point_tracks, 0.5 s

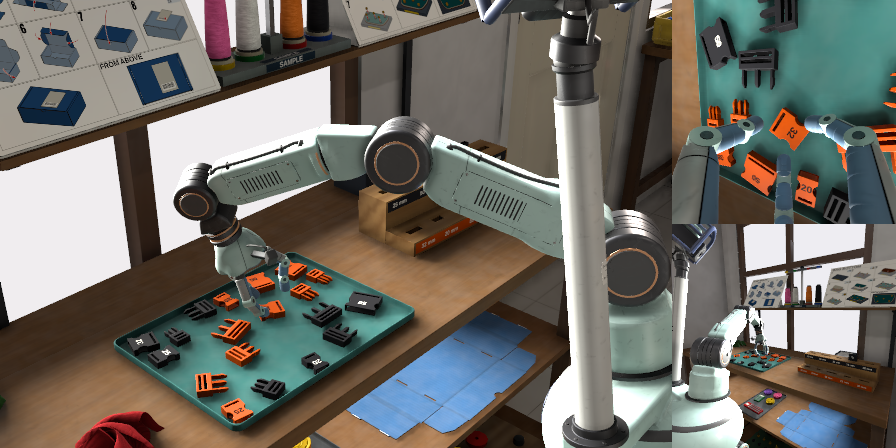R -126 131 1568, 40 73 55, -85 53 -8, 54, tips 0 -35 147, 31 17 146, -30 17 146. Base. Camera 879, -1 -89 -46
0: (234.7, 247.3, 1.503)
1: (282.9, 283.9, 1.571)
2: (248.1, 305.6, 1.565)
3: (0.000, -0.035, 0.147)
4: (0.031, 0.017, 0.146)
5: (-0.030, 0.017, 0.146)
base: (0.000, 0.000, 0.000)

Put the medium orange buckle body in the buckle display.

0: (235.8, 255.4, 1.509)
1: (283.6, 291.3, 1.579)
2: (249.0, 313.1, 1.572)
3: (0.000, -0.036, 0.147)
4: (0.031, 0.018, 0.147)
5: (-0.031, 0.018, 0.147)
